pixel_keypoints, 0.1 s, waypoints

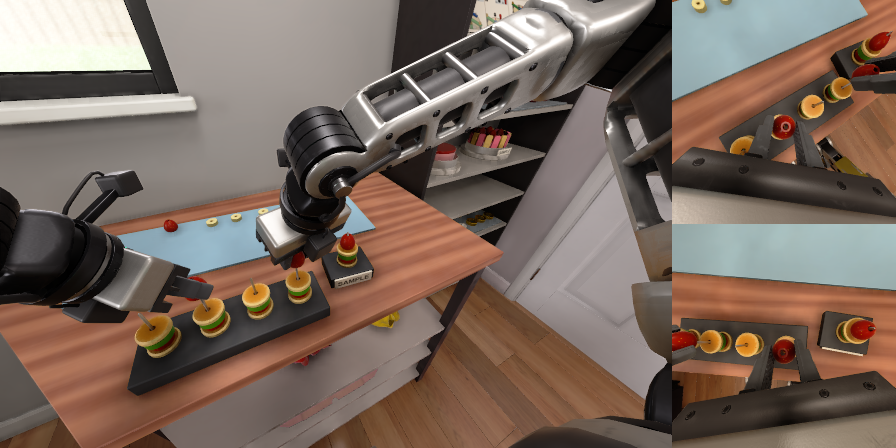R -66 52 364, -27 54 80, 76 -40 52, 29. L -202 89 314, 17 41 90, 95 19 -27, 29. Base. Camera 388, 0 -81 -59

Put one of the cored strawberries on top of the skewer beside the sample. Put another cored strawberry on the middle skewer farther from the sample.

R471489517448561515470541508 L263571520370604515346591512
